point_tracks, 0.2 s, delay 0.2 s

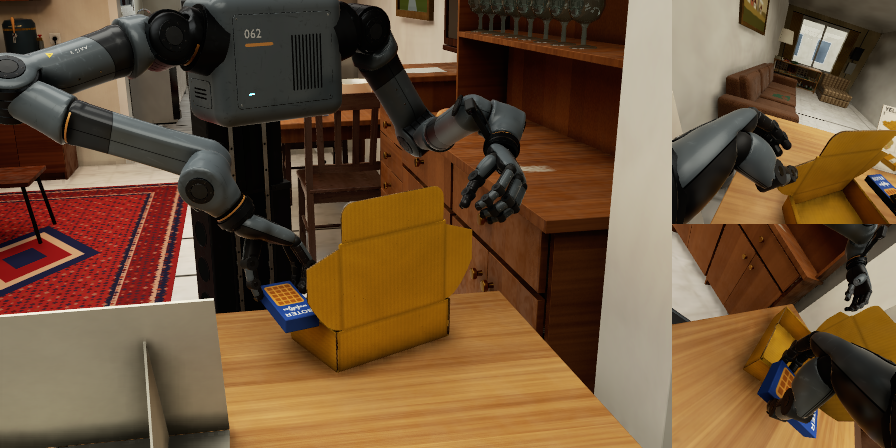R -97 105 1236, 10 98 15, 89 -16 42, 53, tips 16 13 124, 27 82 125, 6 82 125, -15 79 121. L 240 -35 1277, -64 74 -22, -53 -22 82, 25, tips 17 -26 124, 25 -68 124, 6 -68 125, -15 -68 121. Base. Camera 589, -3 -95 -30
0: (268.1, 215.2, 1.219)
1: (256.0, 290.7, 1.221)
2: (296.5, 282.2, 1.252)
3: (0.016, 0.013, 0.124)
4: (0.027, 0.082, 0.125)
5: (0.006, 0.082, 0.125)
6: (-0.015, 0.079, 0.121)
10: (515.9, 152.3, 1.303)
11: (465.9, 199.8, 1.295)
12: (483.9, 205.0, 1.258)
13: (0.017, -0.026, 0.124)
14: (0.025, -0.068, 0.124)
15: (0.006, -0.068, 0.125)
16: (-0.015, -0.068, 0.121)
base: (0.000, 0.000, 0.000)

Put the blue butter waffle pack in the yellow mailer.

0: (316.2, 206.4, 1.268)
1: (310.5, 278.4, 1.272)
2: (339.3, 271.2, 1.300)
3: (0.017, 0.028, 0.122)
4: (0.026, 0.073, 0.124)
5: (0.006, 0.076, 0.124)
6: (-0.015, 0.077, 0.121)
10: (516.0, 152.4, 1.303)
11: (465.9, 199.9, 1.295)
12: (484.0, 205.1, 1.258)
14: (0.025, -0.068, 0.125)
16: (-0.015, -0.069, 0.121)
